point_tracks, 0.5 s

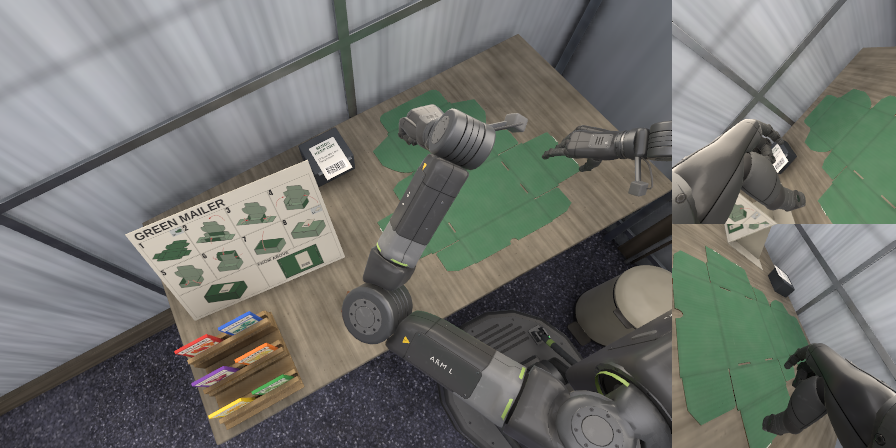R 559 -152 985, 5 15 99, -94 -34 10, 53, tips 15 0 124, 15 92 125, 6 44 75, -10 40 66, -21 39 60. L 177 -152 795, 5 34 94, 25 91 -34, 53, tips 15 0 124, 15 -92 125, 6 -44 74, -10 -40 66, -21 -39 60. Base. Camera 1008, -11 -38 -92
0: (591.7, 143.7, 0.867)
1: (578.3, 165.6, 0.982)
2: (548.9, 156.0, 0.989)
3: (0.015, 0.000, 0.124)
4: (0.015, 0.092, 0.125)
5: (0.006, 0.044, 0.075)
6: (-0.010, 0.040, 0.066)
7: (-0.021, 0.039, 0.060)
10: (436.0, 109.0, 0.682)
11: (430.6, 161.6, 0.782)
12: (418.7, 130.7, 0.807)
13: (0.015, 0.000, 0.124)
14: (0.015, -0.092, 0.125)
15: (0.006, -0.044, 0.074)
16: (-0.010, -0.040, 0.066)
17: (-0.021, -0.039, 0.060)
base: (0.000, 0.000, 0.000)

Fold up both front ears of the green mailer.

0: (588.2, 153.9, 0.890)
1: (571.9, 172.8, 1.005)
2: (550.9, 166.3, 1.011)
3: (0.015, 0.013, 0.110)
4: (0.015, 0.079, 0.109)
10: (445.6, 176.5, 0.759)
11: (428.9, 208.3, 0.868)
12: (429.5, 185.5, 0.882)
13: (0.015, -0.013, 0.110)
14: (0.015, -0.079, 0.109)
15: (0.006, -0.043, 0.075)
